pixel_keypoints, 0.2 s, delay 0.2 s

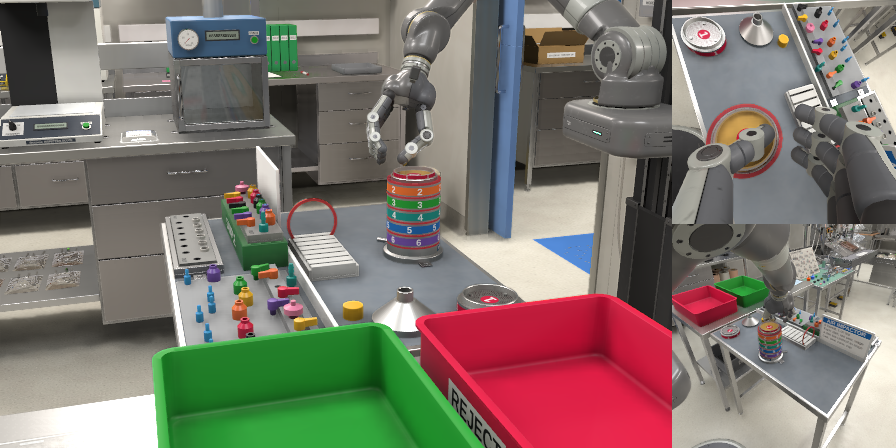R 116 -147 1523, -27 93 -24, -96 -25 9, 22, tips 0 -24 176, 30 21 178, 0 22 178, -30 21 178. Base. Camera 539, -1 -95 -30

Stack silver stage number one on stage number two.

R579302455579392465555386465t500500500i500500500m500500500r500500500 B500500500
